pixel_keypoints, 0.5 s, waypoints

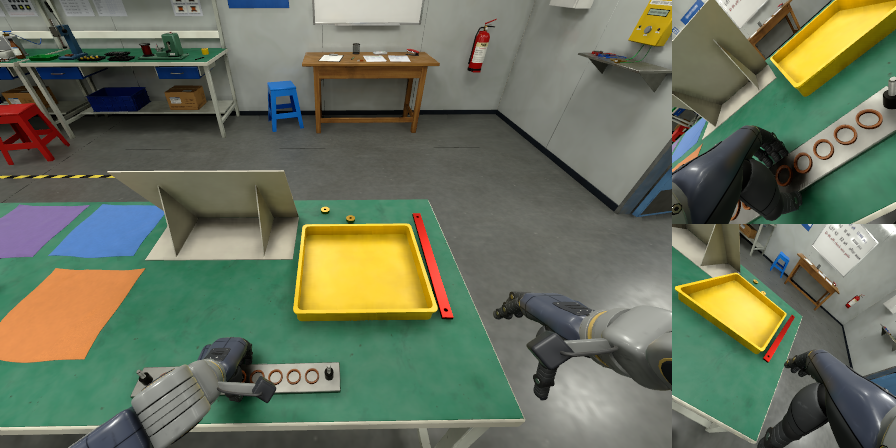R 275 185 436, 0 76 65, -1 -65 76, 96, tips 15 -12 123, 21 106 124, 4 106 125, -13 107 122, -28 104 102. L -185 301 576, 0 75 66, 3 66 -75, 50, tips 15 -12 124, 21 -77 125, 4 -78 125, -12 -77 121, -27 -76 109. Base. Head 0 40. Camera 615, 0 -76 -64

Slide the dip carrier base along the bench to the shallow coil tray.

R720611504702744503665631503t500500500 L392677509403742521409699500t503459488i500517496m500508498r501503500l500500500 B500500500
